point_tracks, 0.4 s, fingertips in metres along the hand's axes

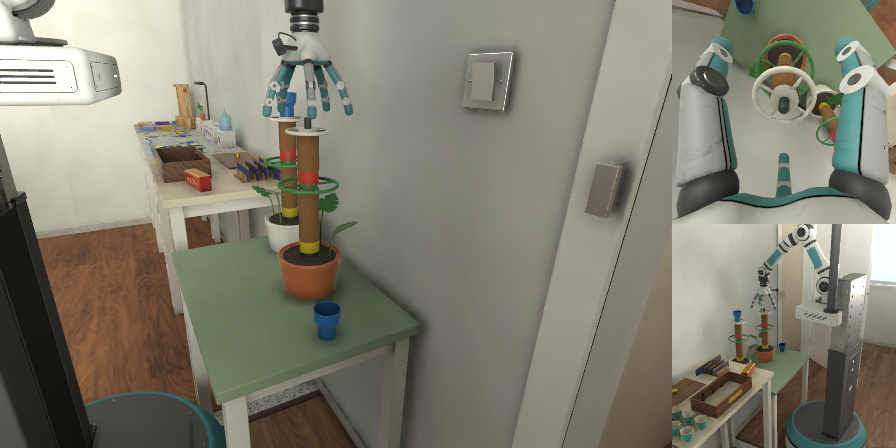R -63 -251 850, 1 93 35, -17 -35 92, 158, tips 0 -90 147, 86 -28 146, 53 72 147, -53 73 147, -86 -28 147. Camera 510, 1 -93 -36
0: (304.4, 47.2, 0.807)
1: (311.0, 111.1, 0.768)
2: (302.2, 104.8, 0.932)
3 thumb: (0.000, -0.090, 0.147)
4 index: (0.086, -0.028, 0.146)
5 middle: (0.053, 0.072, 0.147)
6 ring: (-0.053, 0.073, 0.147)
7 little: (-0.086, -0.028, 0.147)

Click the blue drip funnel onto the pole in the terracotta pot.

0: (304.9, 45.8, 0.781)
1: (311.0, 112.2, 0.747)
2: (303.0, 104.9, 0.902)
3 thumb: (0.000, -0.080, 0.147)
4 index: (0.077, -0.025, 0.147)
5 middle: (0.048, 0.066, 0.147)
6 ring: (-0.048, 0.065, 0.147)
7 little: (-0.077, -0.025, 0.147)
